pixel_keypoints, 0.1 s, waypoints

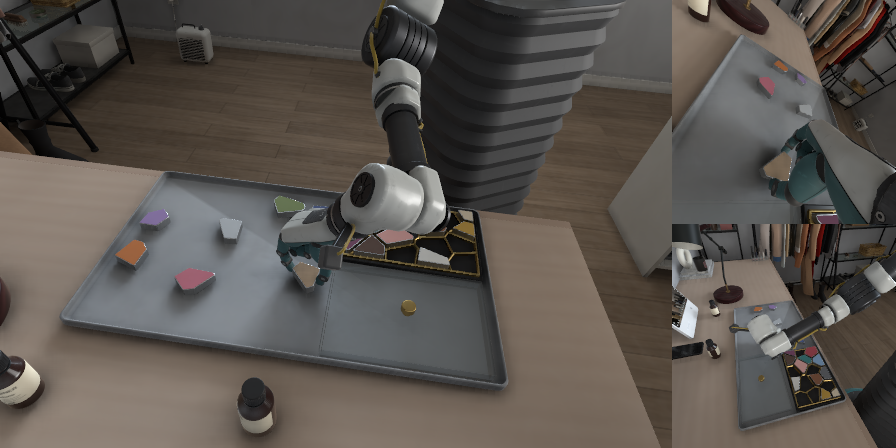R -50 77 665, -5 71 70, -88 -36 30, 25, tips 15 19 124, 15 73 125, 7 44 63, -10 42 56, -22 42 51. Base. Camera 544, 5 -71 -70

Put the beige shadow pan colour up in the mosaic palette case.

R470471474478562480462550474t502512498i501488498m500499501r500501499l501500501 B500500500
